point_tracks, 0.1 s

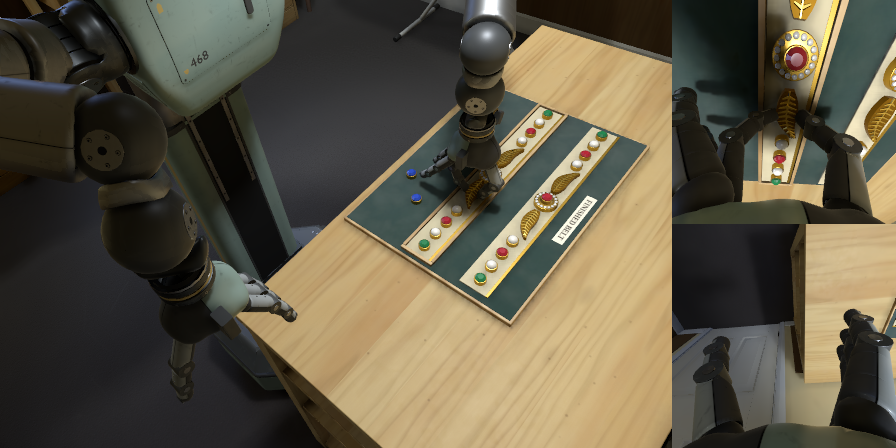R -125 145 627, 15 61 78, 69 -63 36, 126, tips 0 -75 145, 23 74 147, 0 74 147, -23 74 147. L 265 -71 1011, 15 61 78, 75 45 -49, 17, tips 0 22 144, 23 -95 135, 0 -13 146, -23 -96 135. Base. Camera 822, -15 -61 -78
0: (196.2, 293.7, 0.533)
1: (183.6, 388.3, 0.601)
2: (275.3, 301.8, 0.654)
3: (0.000, -0.075, 0.145)
4: (0.023, 0.074, 0.147)
5: (0.000, 0.074, 0.147)
6: (-0.023, 0.074, 0.147)
10: (474.5, 142.0, 0.917)
11: (479.2, 190.8, 1.002)
12: (462.5, 182.9, 1.020)
13: (0.000, 0.022, 0.144)
14: (0.023, -0.095, 0.135)
15: (0.000, -0.013, 0.146)
16: (-0.023, -0.096, 0.135)
base: (0.000, 0.000, 0.000)

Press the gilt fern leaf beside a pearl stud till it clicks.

0: (196.3, 293.5, 0.533)
1: (183.6, 388.2, 0.600)
2: (275.4, 301.6, 0.653)
10: (474.5, 141.9, 0.917)
11: (475.9, 189.2, 1.005)
12: (465.7, 184.4, 1.016)
13: (0.000, 0.020, 0.144)
15: (0.000, -0.010, 0.145)
16: (-0.023, -0.099, 0.132)
